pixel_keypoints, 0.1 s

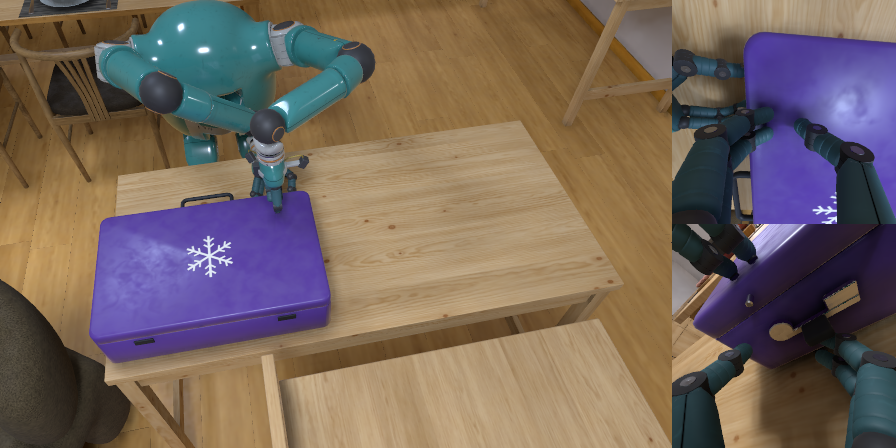R -150 -58 1356, 31 92 -25, -85 38 35, 66, tips 0 -42 145, 12 41 147, -12 41 147. L -144 -53 1246, -2 62 78, 21 77 -61, 21, tips 0 19 146, 12 -18 146, -12 -19 147. Base. Camera 1097, 1 -61 -79

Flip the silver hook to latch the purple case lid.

R429404498455456501429473496t500500500i500500500m500500500 L436416506442480504438458507t500500500i500498502m500499501 B500500500
